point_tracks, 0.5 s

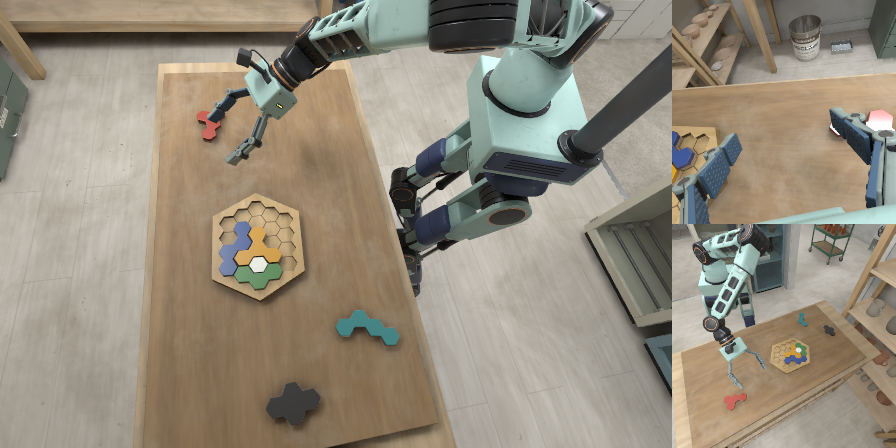R -246 -187 765, -75 56 35, -43 -82 38, 116. Base. Camera 719, 12 -45 -88
0: (259.2, 99.5, 0.723)
1: (232.1, 160.6, 0.739)
2: (212.5, 115.2, 0.790)
base: (0.000, 0.000, 0.000)

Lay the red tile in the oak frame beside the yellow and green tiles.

0: (254.0, 91.4, 0.738)
1: (213.1, 140.3, 0.764)
2: (218.4, 95.2, 0.826)
